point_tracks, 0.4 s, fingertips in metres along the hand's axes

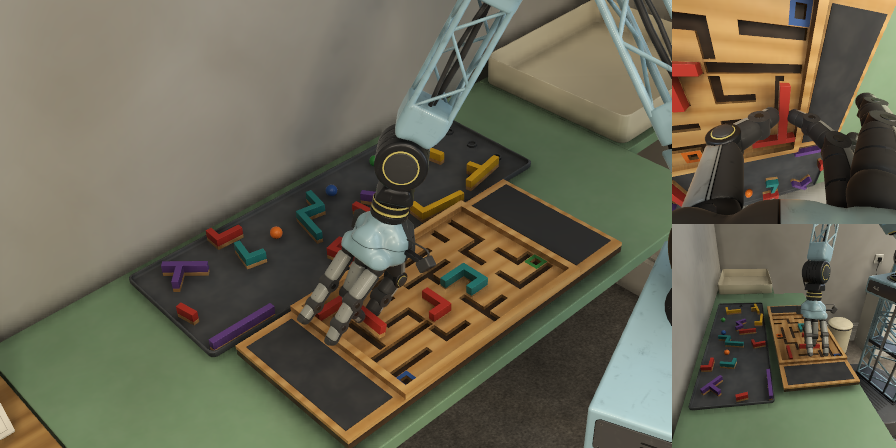R 49 136 1675, -18 85 49, -73 21 -64, 9, tips 0 -18 176, 30 101 174, 0 14 178, -30 106 172. Base. Camera 1231, -7 -79 -61
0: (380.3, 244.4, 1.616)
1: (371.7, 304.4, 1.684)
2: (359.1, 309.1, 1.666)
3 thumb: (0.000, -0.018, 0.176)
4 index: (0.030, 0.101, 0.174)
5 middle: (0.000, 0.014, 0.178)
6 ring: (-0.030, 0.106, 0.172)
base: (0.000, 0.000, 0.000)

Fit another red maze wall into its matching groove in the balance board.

0: (380.4, 245.4, 1.618)
1: (370.2, 306.2, 1.683)
2: (361.4, 309.5, 1.670)
3 thumb: (0.000, -0.014, 0.174)
4 index: (0.030, 0.101, 0.173)
5 middle: (0.000, 0.006, 0.175)
6 ring: (-0.030, 0.112, 0.168)
